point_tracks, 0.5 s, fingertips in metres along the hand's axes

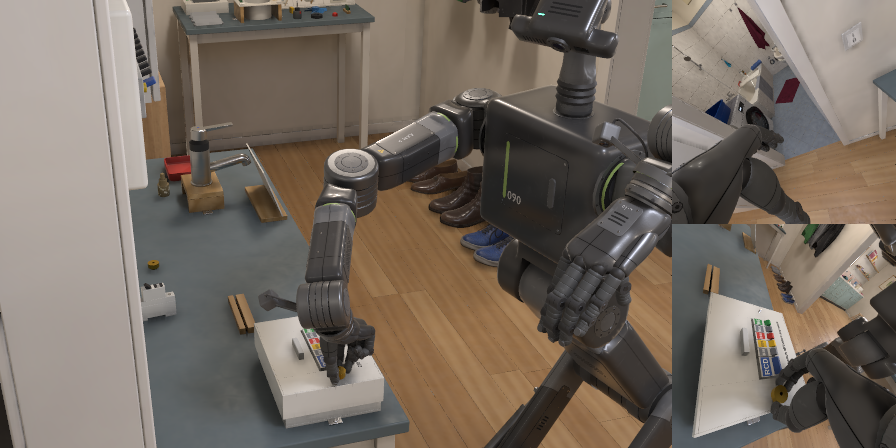R 5 247 1510, 0 89 45, 37 -42 83, 21, tips 15 28 124, 23 65 126, 6 64 125, -10 40 66, -21 39 60. L 286 99 1017, 0 89 46, 85 -23 46, 96, tips 15 12 123, 21 -106 124, 4 -106 125, -13 -107 122, -28 -104 102. Base. Camera 991, 1 -89 -45
0: (338.6, 309.1, 1.456)
1: (333.6, 376.2, 1.493)
2: (342.5, 362.8, 1.527)
3 thumb: (0.015, 0.028, 0.124)
4 index: (0.023, 0.065, 0.126)
5 middle: (0.006, 0.064, 0.125)
6 ring: (-0.010, 0.040, 0.066)
7 little: (-0.021, 0.039, 0.060)
10: (601.0, 215.4, 0.963)
11: (622.1, 295.9, 1.044)
12: (548.3, 324.1, 0.990)
13 thumb: (0.015, 0.012, 0.123)
14 index: (0.021, -0.106, 0.124)
15 middle: (0.004, -0.106, 0.125)
16 ring: (-0.013, -0.107, 0.122)
17 little: (-0.028, -0.104, 0.102)
base: (0.000, 0.000, 0.000)

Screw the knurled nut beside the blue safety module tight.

0: (338.0, 309.2, 1.456)
1: (333.2, 372.5, 1.502)
2: (341.3, 366.2, 1.519)
3 thumb: (0.016, 0.044, 0.120)
4 index: (0.022, 0.055, 0.123)
5 middle: (0.006, 0.057, 0.122)
6 ring: (-0.010, 0.040, 0.061)
7 little: (-0.020, 0.039, 0.055)
10: (600.6, 215.6, 0.962)
11: (621.9, 296.0, 1.044)
12: (548.0, 324.4, 0.990)
